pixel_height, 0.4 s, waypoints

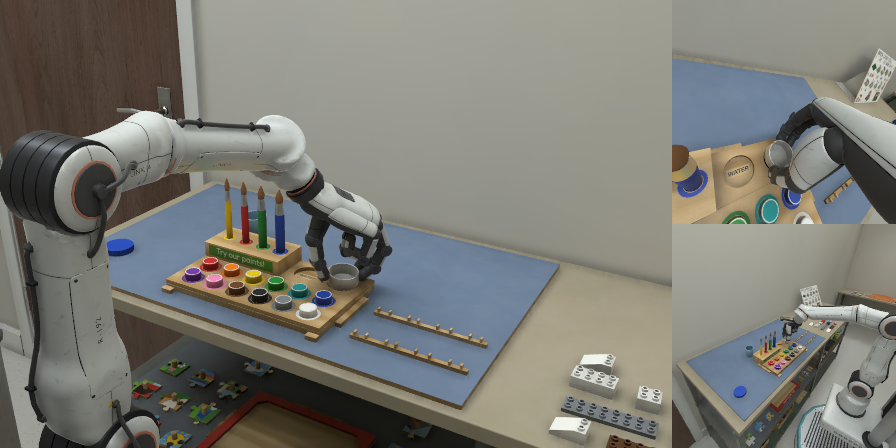R 17 619 1195, -4 99 11, 96 1 27, 48, tips 21 31 176, 34 99 178, 9 101 178, -14 60 80, -31 60 72. Base. Camera 677, 0 41 91, 100 -1 0

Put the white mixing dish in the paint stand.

R343271053501500500485t501511498i499494499m500496499r500500500l501500500 B500500500
